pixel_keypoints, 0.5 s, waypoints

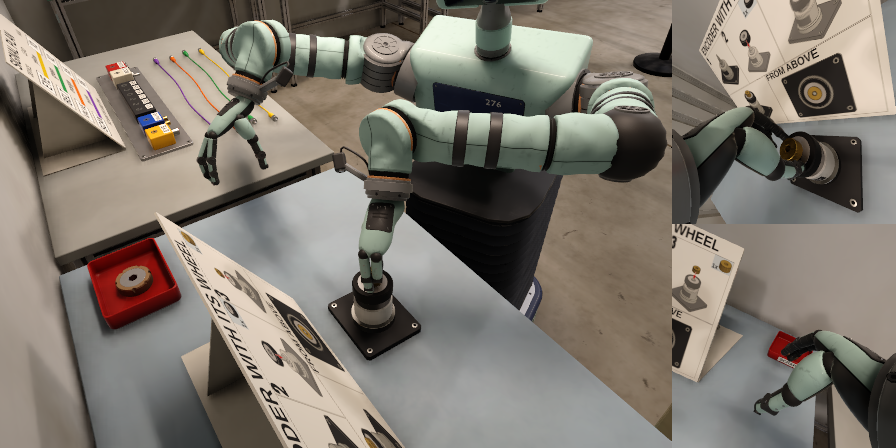R -158 -88 794, 23 92 31, -89 33 -31, 70, tips 13 -2 105, 18 81 106, 4 81 106. L 53 73 701, 5 75 66, 21 -65 73, 22, tips 13 -15 105, 13 -63 106, 6 -36 62. Base. Camera 619, -6 -75 -65

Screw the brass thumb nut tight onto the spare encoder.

R380308501430406502375432500t500500500i500500500m500500500 L533476502528557503542588499t500500500i500500500m500500499 B500500500
